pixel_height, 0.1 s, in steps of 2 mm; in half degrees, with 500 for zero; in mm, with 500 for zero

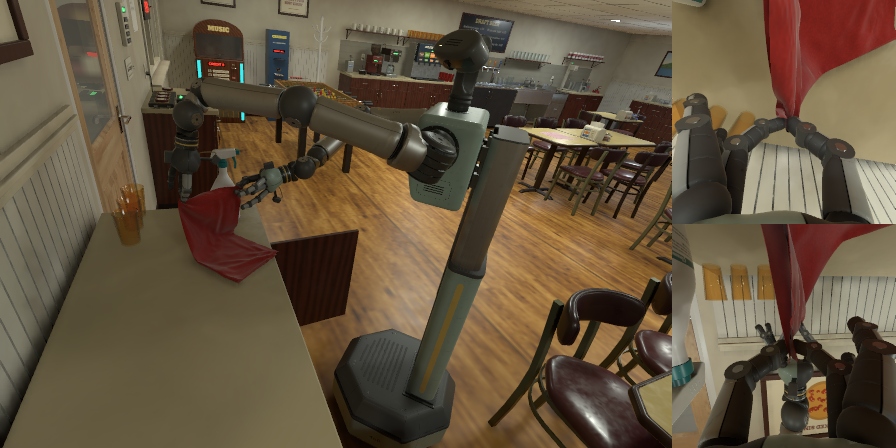R -267 476 1003, -87 23 -43, 45 6 -89, 0, tips 0 -2 144, 23 77 145, 0 14 146, -23 77 145. L -399 470 904, -13 99 -9, 51 -1 -86, 0, tips 0 11 143, 23 -89 140, 0 -5 144, -23 -77 145. Camera 1562, 5 49 87, 99 -11 0

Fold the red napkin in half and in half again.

R238191540512493501500t500524484i500501500m500462476r500500500 L185199543501508499501t500477487i500500500m500533476r500500500
